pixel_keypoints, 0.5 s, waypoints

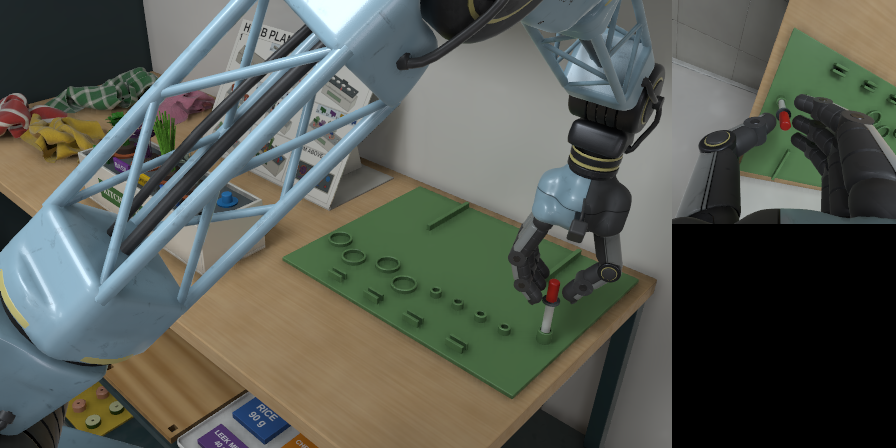R 300 79 935, -7 84 54, -91 -28 31, 21, tips 0 -23 175, 30 22 178, 0 22 178, -30 22 178. Base. Camera 662, 0 -86 -51

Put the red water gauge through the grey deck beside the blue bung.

R739476501728592503705582500t500505500i500496500m500496500r500495500 B500500500
